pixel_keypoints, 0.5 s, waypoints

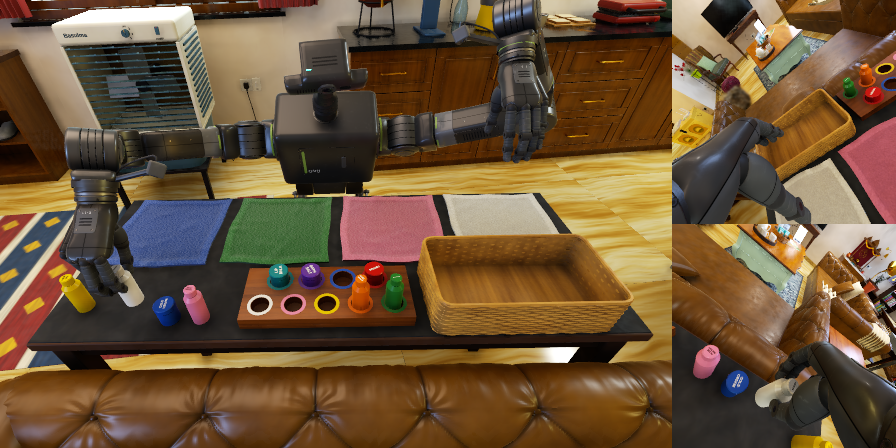R -375 96 613, 1 77 64, 0 64 -77, 25, tips 15 25 124, 24 65 125, 7 66 125, -10 42 57, -22 42 51. L 317 -161 677, 2 77 64, -1 -64 77, 96, tips 15 12 123, 21 -106 124, 4 -106 125, -13 -107 122, -28 -104 102. Base. Camera 572, -2 -77 -64

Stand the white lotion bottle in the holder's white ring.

R287454430320534430313553447t501514497i499493498m499493497r500500500l501499501 L681279500 B500500500
